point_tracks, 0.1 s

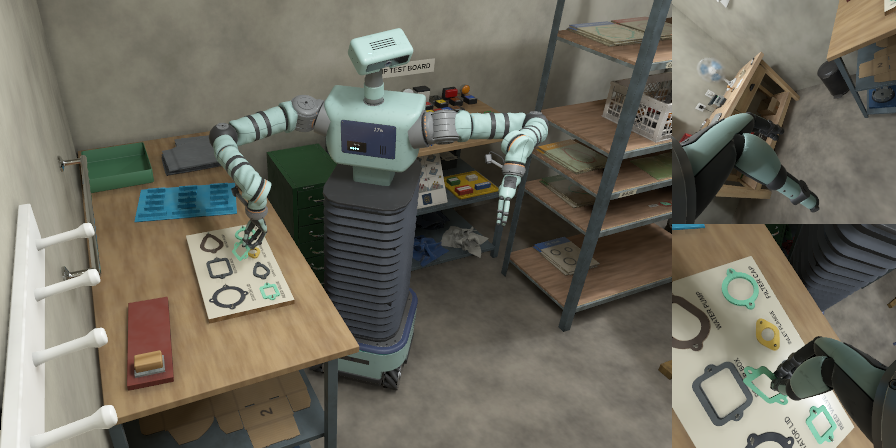R -275 62 1784, -56 81 18, 61 26 75, 0, tips 13 35 104, 17 44 105, 3 45 104. L 488 -31 1714, -1 84 55, 28 -52 81, 81, tips 13 10 103, 18 -89 104, 3 -89 105. Base. Camera 1126, 1 -84 -54
0: (266.4, 211.7, 1.762)
1: (242.8, 242.6, 1.776)
2: (247.5, 244.1, 1.791)
3: (0.013, 0.035, 0.104)
4: (0.017, 0.044, 0.105)
5: (0.003, 0.045, 0.104)
10: (507.4, 176.6, 1.648)
11: (501.4, 204.1, 1.754)
12: (499.6, 221.4, 1.673)
13: (0.013, 0.010, 0.103)
14: (0.018, -0.089, 0.104)
15: (0.003, -0.089, 0.105)
base: (0.000, 0.000, 0.000)

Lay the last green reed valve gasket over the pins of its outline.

0: (281.0, 222.8, 1.727)
1: (254.1, 252.3, 1.738)
2: (259.0, 254.7, 1.752)
3: (0.014, 0.048, 0.099)
4: (0.017, 0.035, 0.102)
5: (0.004, 0.043, 0.104)
10: (507.6, 176.8, 1.648)
11: (501.5, 204.2, 1.754)
12: (499.8, 221.5, 1.673)
